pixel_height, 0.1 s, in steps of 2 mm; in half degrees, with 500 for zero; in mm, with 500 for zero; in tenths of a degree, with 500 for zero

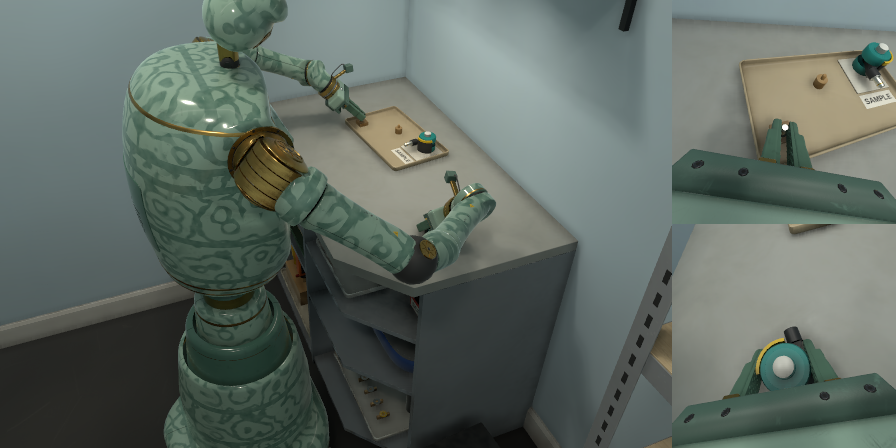R 216 995 1236, -33 73 59, 88 1 48, 53. L 55 973 1758, 71 70 0, 0 0 -100, 9. Base. Camera 1790, -2 63 78, 100 2 0

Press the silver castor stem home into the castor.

R431222398500500500460 L360114409500500500491 B500500500
